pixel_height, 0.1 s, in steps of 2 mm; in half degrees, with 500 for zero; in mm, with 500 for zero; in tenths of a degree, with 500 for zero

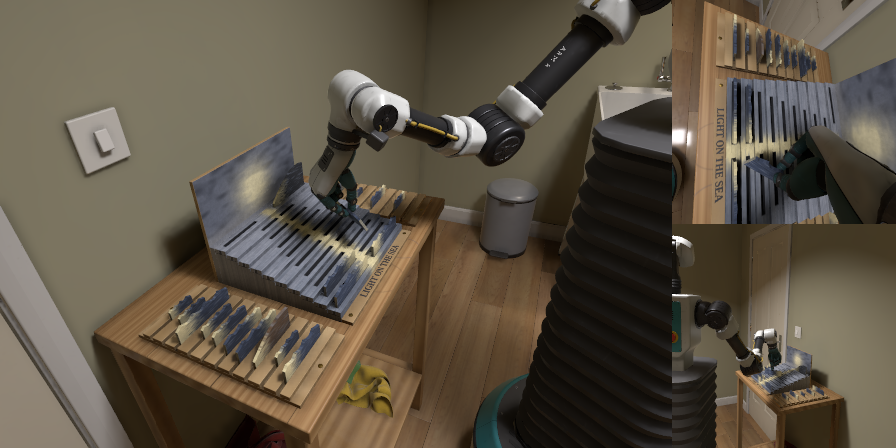R -1 391 702, 32 90 29, -86 41 -31, 0, tips 15 39 124, 16 54 126, 6 45 64, -10 42 58, -22 41 52. Base. Camera 1354, -3 52 86, 100 6 0

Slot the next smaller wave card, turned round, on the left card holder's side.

R336220480506537519500t502508497i501491497m500500500r500500500l500500500 B500500500
